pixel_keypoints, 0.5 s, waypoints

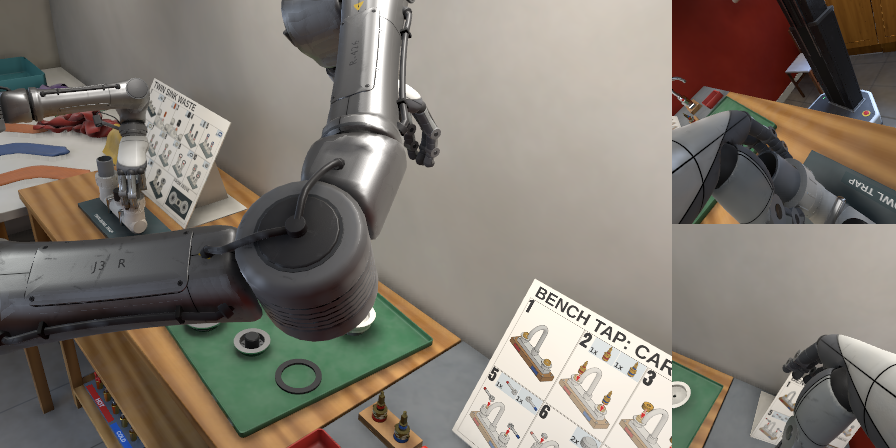R 63 -90 844, -5 86 51, 88 -20 42, 104, tips 9 -10 133, 25 112 135, 7 113 135, -11 113 131. L -500 -65 1488, -4 86 52, -20 -51 83, 50, tips 13 -17 134, 26 -83 135, 7 -83 135, -11 -46 61. Base. Camera 843, 5 -86 -51

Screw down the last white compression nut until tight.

R551275500504412500579392500 L290391501298450496295466504t500491499i499506499m500506499r500500500 B500500500
